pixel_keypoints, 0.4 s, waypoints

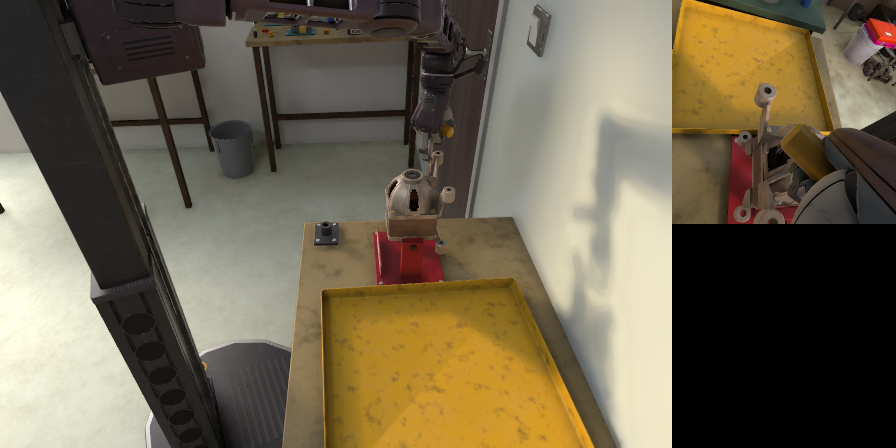R 220 -165 986, 35 58 73, -53 77 -35, 55, tips 11 -11 103, 18 35 55, 3 80 105, -7 30 52, -16 27 51. Base. Camera 767, -4 -78 -62

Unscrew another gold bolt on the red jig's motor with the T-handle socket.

R594311495609355504597398496t500500500i500503497m501500500r500503498l501500499 B500500500
